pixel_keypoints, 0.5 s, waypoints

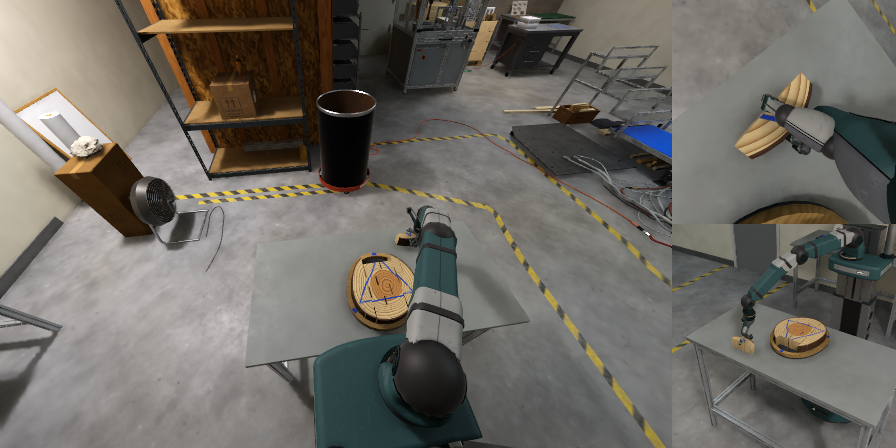R 346 105 1146, -59 60 53, 79 28 55, 0, tips 83 74 81, 22 52 77, 5 52 79. Base. Camera 976, 0 -65 -76

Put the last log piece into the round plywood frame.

R591495451569516453572518454t492505501i500500500m500500500 B500500500
